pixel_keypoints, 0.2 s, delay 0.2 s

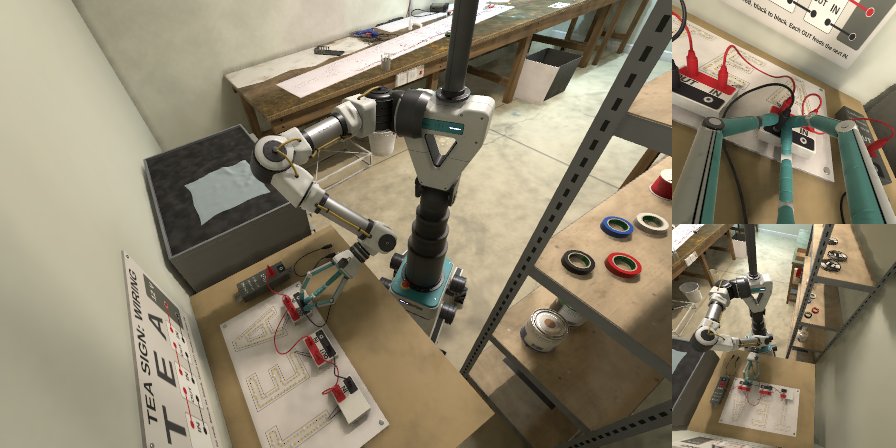R -91 231 890, -73 68 3, -48 -54 69, 6, tips 0 -14 199, 6 5 197, -3 6 197. Base. Camera 835, -11 -69 -72

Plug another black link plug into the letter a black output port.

R498577505470622509467615502t500513496i491491495m509492496 B500500500
